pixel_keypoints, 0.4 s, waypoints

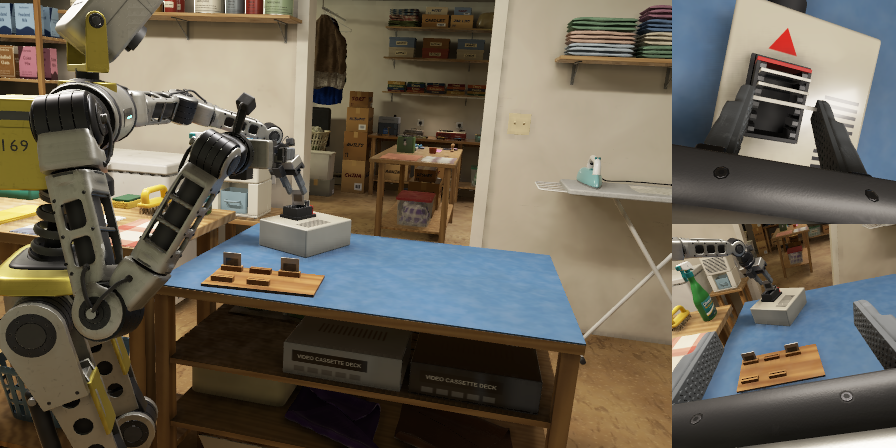R -143 -135 1081, 19 -14 97, 98 8 -18, 110. L -128 -109 1876, 34 79 51, 79 5 -60, 49. Base. Camera 1280, 5 -97 -22

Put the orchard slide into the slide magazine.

R400393500 L446405500467452503453451499 B500500500
